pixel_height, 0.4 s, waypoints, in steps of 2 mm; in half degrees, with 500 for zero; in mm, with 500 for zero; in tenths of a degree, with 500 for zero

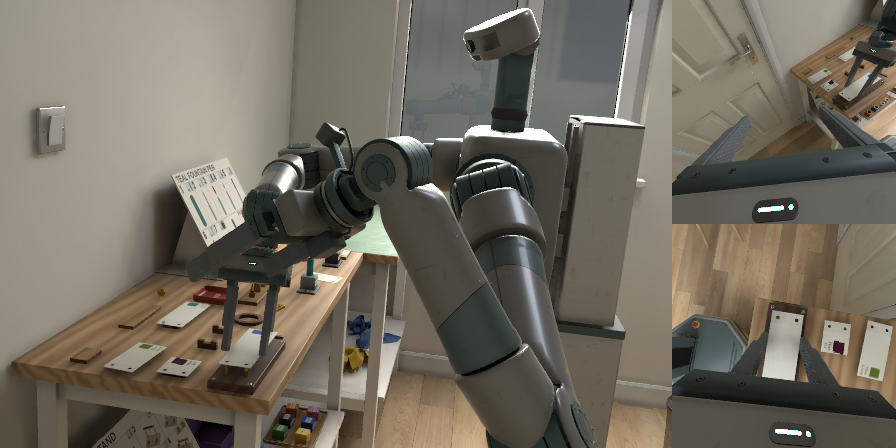R -133 515 1233, -6 93 -36, -98 0 17, 59. L -109 261 882, -70 59 40, 59 15 79, 128. Base. Camera 1349, 1 22 98, 100 -7 0

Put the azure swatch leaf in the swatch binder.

R244351411500500500496 L236267544500500500500 B500500500
